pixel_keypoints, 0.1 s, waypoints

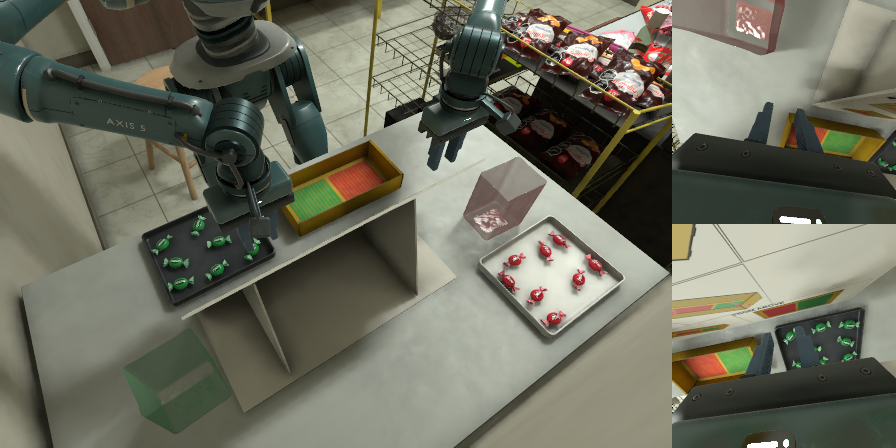R -118 19 636, -1 60 80, -85 42 -32, 31. L 193 -119 742, -1 59 81, -85 42 -32, 31. Base. Camera 652, 1 -59 -81

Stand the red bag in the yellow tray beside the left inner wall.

R339463382383532403346558398 L679300446643397451666379455 B500500500
